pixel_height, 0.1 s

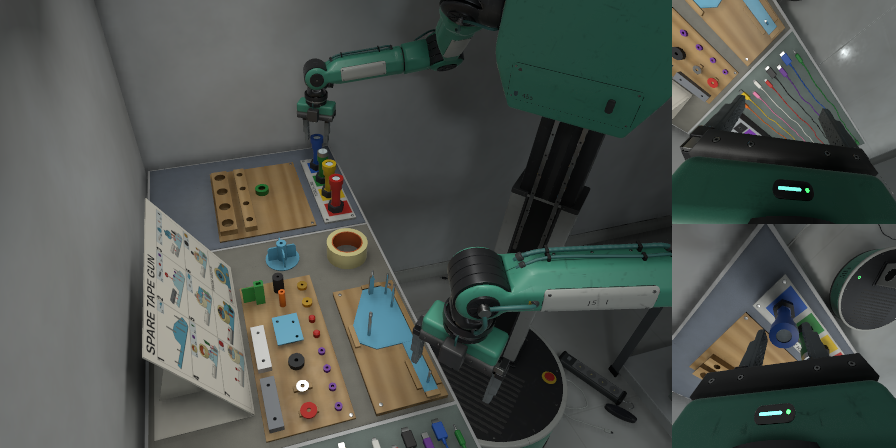R -54 814 1349, 0 100 0, 97 0 -25, 52. L 185 676 422, 0 100 0, 82 0 -57, 110. Base. Camera 929, 1 66 75, 100 -1 0

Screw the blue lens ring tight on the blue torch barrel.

R316136115500530501485 L451372254500500500500 B500500500
